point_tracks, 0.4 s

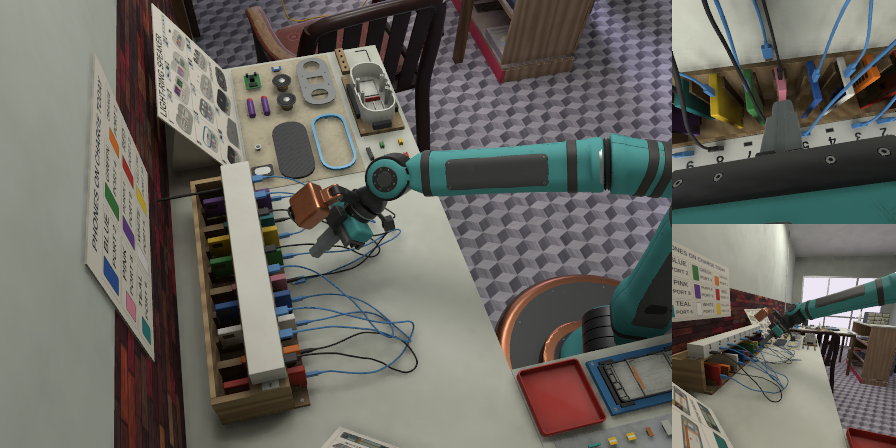R -39 55 1202, -64 65 40, 40 73 -55, 0. Camera 1964, -3 -59 -81
0: (354.5, 211.2, 1.153)
1: (314.2, 246.0, 1.207)
2: (317.8, 253.4, 1.196)

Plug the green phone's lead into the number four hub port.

0: (351.8, 224.9, 1.214)
1: (313.6, 257.4, 1.268)
2: (317.1, 264.5, 1.257)
